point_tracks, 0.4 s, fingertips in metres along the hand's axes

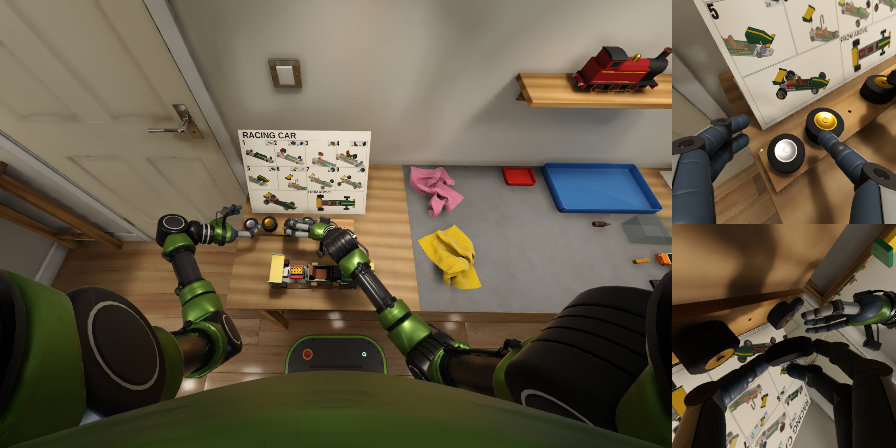R -134 -2 892, -84 -22 50, -54 20 -82, 30, tips 0 -24 144, 12 38 147, -12 9 141. L -302 -19 922, 41 -36 84, 80 59 -13, 75, tips 0 47 146, 12 -45 147, -12 -46 147. Base. Head 0 62. Camera 1684, 0 -47 -88
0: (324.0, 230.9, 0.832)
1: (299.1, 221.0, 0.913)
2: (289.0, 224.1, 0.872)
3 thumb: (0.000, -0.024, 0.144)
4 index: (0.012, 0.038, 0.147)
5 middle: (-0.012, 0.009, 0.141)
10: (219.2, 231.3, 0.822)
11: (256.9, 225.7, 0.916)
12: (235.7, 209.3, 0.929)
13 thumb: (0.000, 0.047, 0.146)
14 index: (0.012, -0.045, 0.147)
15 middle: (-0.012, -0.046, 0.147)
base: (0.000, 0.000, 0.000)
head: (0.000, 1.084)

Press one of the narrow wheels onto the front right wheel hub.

0: (334.1, 253.5, 0.800)
1: (306.9, 235.5, 0.869)
2: (302.0, 231.5, 0.832)
3 thumb: (0.000, -0.019, 0.143)
4 index: (0.012, 0.017, 0.143)
5 middle: (-0.012, 0.018, 0.144)
10: (219.2, 231.3, 0.822)
11: (256.9, 225.8, 0.916)
12: (235.6, 209.3, 0.929)
14 index: (0.012, -0.046, 0.147)
